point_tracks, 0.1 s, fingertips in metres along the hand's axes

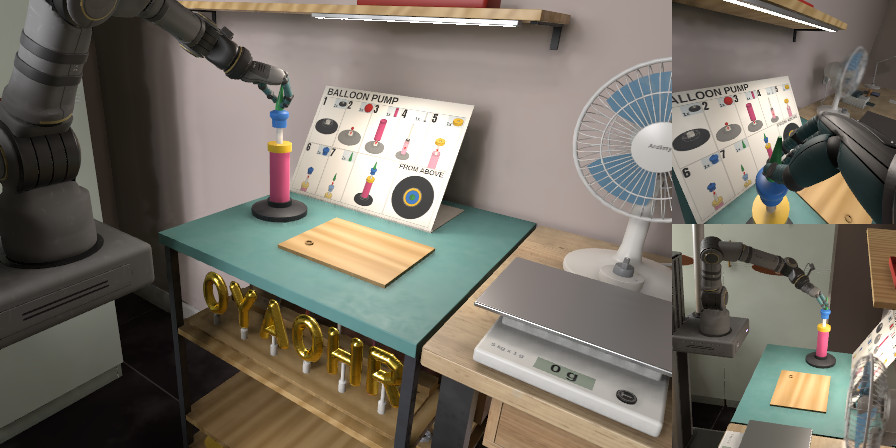R -119 -269 1054, 16 47 87, 98 5 -21, 7, tips 16 26 104, 16 48 106, 1 44 105. Base. Camera 1300, 5 -92 -38
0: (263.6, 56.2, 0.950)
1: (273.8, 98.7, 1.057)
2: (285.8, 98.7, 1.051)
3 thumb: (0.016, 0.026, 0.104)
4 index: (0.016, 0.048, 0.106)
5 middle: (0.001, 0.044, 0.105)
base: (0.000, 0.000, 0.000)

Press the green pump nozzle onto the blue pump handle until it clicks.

0: (262.9, 61.7, 0.956)
1: (275.0, 103.6, 1.062)
2: (283.7, 103.5, 1.057)
3 thumb: (0.016, 0.050, 0.095)
4 index: (0.017, 0.030, 0.098)
5 middle: (0.004, 0.036, 0.101)
